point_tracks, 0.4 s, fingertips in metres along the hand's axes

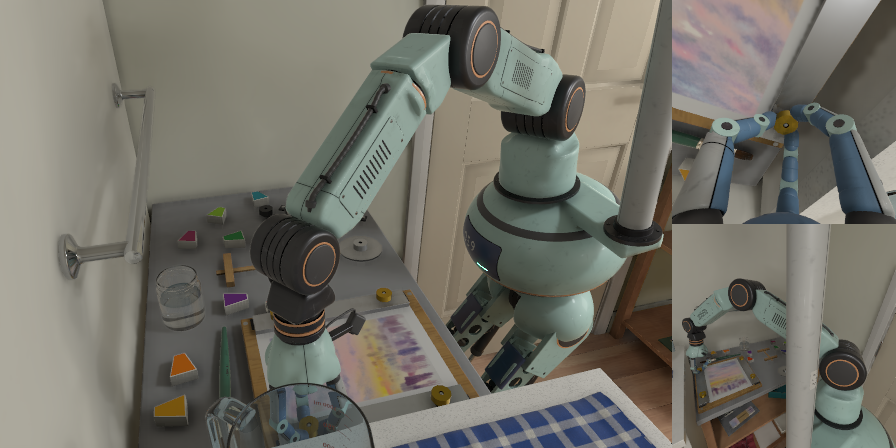R -39 259 665, 2 90 43, 20 41 -89, 20, tips 0 -17 146, 21 4 146, -6 14 144. Base. Camera 1425, 0 -86 -51
0: (300.3, 348.9, 0.613)
1: (302.7, 411.6, 0.682)
2: (307.4, 435.2, 0.647)
3 thumb: (0.000, -0.017, 0.146)
4 index: (0.021, 0.004, 0.146)
5 middle: (-0.006, 0.014, 0.144)
base: (0.000, 0.000, 0.000)

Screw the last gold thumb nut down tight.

0: (303.1, 347.7, 0.614)
1: (305.6, 408.3, 0.686)
2: (310.1, 437.2, 0.642)
3 thumb: (0.002, 0.014, 0.125)
4 index: (-0.026, -0.005, 0.111)
5 middle: (0.012, -0.024, 0.115)
